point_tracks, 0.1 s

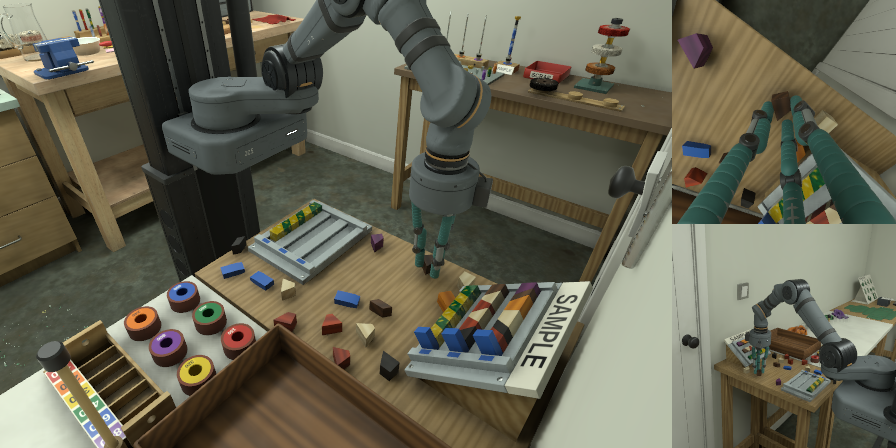R 171 69 745, 3 80 60, 80 -38 47, 26. Base. Camera 531, -1 -80 -59
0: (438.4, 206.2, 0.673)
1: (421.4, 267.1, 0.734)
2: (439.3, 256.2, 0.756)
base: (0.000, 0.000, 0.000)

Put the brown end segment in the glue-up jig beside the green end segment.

0: (439.5, 194.6, 0.662)
1: (423.0, 256.9, 0.724)
2: (439.4, 247.2, 0.743)
